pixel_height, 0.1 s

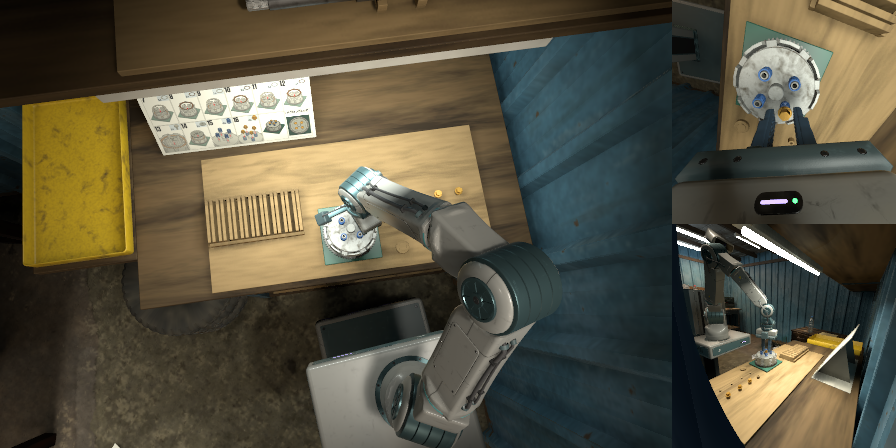R 55 1009 212, 2 100 -2, -50 3 86, 24. Base. Camera 1128, 0 98 19, 100 0 0

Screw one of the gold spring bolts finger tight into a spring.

R357216118499443502500 B500500500
